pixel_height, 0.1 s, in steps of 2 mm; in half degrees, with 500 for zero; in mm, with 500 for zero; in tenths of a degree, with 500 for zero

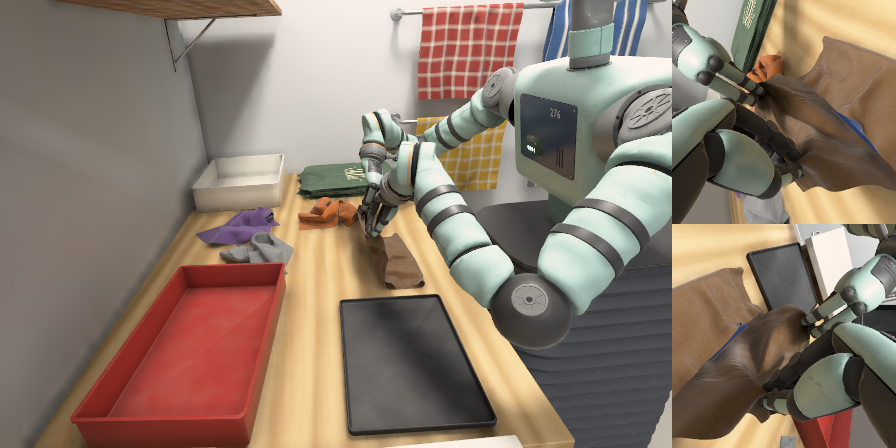R 50 362 845, -36 93 -5, 12 0 -99, 0, tips 12 32 105, 18 40 105, 5 41 106. L 61 364 721, -37 93 -5, 12 0 -99, 0, tips 13 -37 103, 19 -45 104, 4 -44 104. Base. Camera 1258, -2 43 90, 100 5 0

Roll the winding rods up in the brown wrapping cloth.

R365208448500500502500t504529486i498482490m499490494 L375232447500499501500t502480490i497513493m500507497 B500500500
